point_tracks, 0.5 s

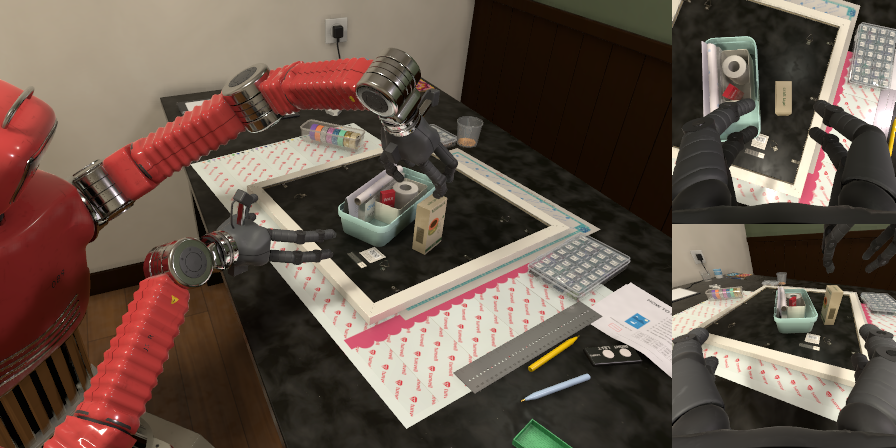R -79 1 928, 60 -24 76, 79 35 -50, 126, tips 19 -88 138, 18 88 138, -18 88 138, -18 -88 137. L 154 -84 950, 34 49 80, 74 39 -55, 65, tips 18 41 147, 18 -40 146, -18 -40 146, -18 40 147. Camera 662, 1 -82 -57
0: (238.5, 242.2, 0.837)
1: (259.2, 209.1, 0.965)
2: (322.1, 239.0, 0.892)
3: (0.019, -0.088, 0.138)
4: (0.018, 0.088, 0.138)
5: (-0.018, 0.088, 0.138)
6: (-0.018, -0.088, 0.137)
10: (406.2, 133.0, 0.854)
11: (442.3, 183.7, 0.926)
12: (402.7, 167.6, 0.973)
13: (0.018, 0.041, 0.147)
14: (0.018, -0.040, 0.146)
15: (-0.018, -0.040, 0.146)
16: (-0.018, 0.040, 0.147)

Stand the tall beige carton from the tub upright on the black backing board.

0: (238.6, 242.3, 0.837)
1: (259.2, 209.1, 0.965)
2: (322.2, 239.0, 0.892)
10: (405.2, 128.1, 0.845)
11: (446.8, 181.6, 0.913)
12: (397.3, 161.7, 0.970)
13: (0.018, 0.050, 0.147)
14: (0.018, -0.051, 0.146)
15: (-0.018, -0.051, 0.146)
16: (-0.018, 0.051, 0.147)
